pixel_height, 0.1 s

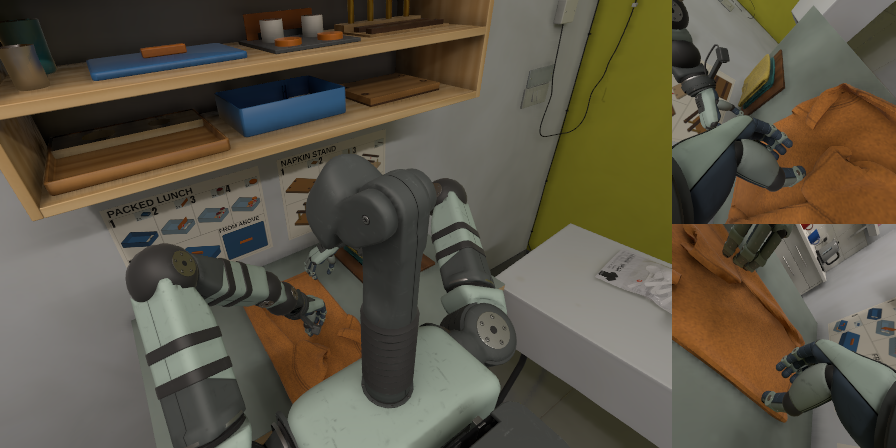R -84 725 828, -7 99 12, -93 -2 -38, 31, tips 12 17 104, 17 61 106, 3 61 105, -11 61 102. L -94 724 625, -3 100 -2, -49 -3 -87, 28, tips 13 -19 104, 18 -60 106, 3 -60 105, -11 -60 102. Base. Camera 800, -3 55 83, 100 6 0

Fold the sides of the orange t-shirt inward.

R316269070502494502500t500500500i500500500m500500500r500500500 L323325071499499500501t500500500i500499500m500500500r500500500 B500500500
